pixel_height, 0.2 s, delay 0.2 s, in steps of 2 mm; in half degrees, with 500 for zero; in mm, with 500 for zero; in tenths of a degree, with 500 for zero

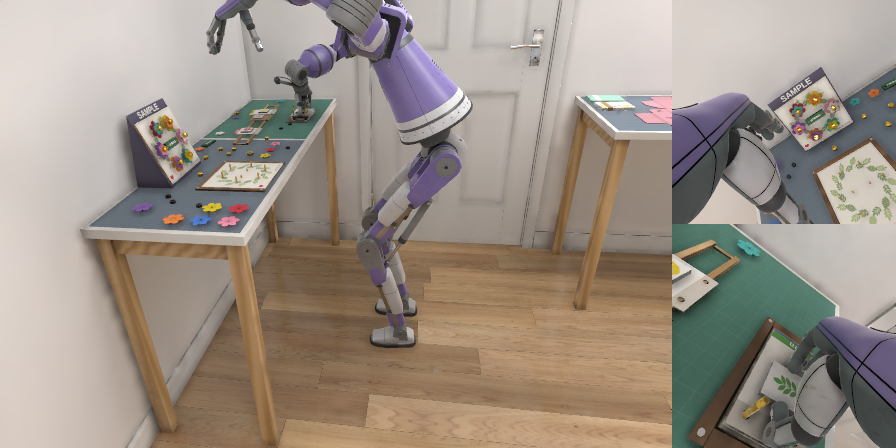R -168 526 1956, -1 100 2, 16 -1 99, 22, tips 17 21 106, 17 72 108, 7 45 63, -10 43 56. L -265 166 1286, 0 100 0, 99 0 -16, 96, tips 15 12 123, 21 -106 124, 4 -106 125, -13 -107 122. Base. Camera 1346, -2 48 88, 100 5 0

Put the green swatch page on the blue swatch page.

R302112410500500500504t500497500i500503500m500500500r500500500 L237047590 B500500500
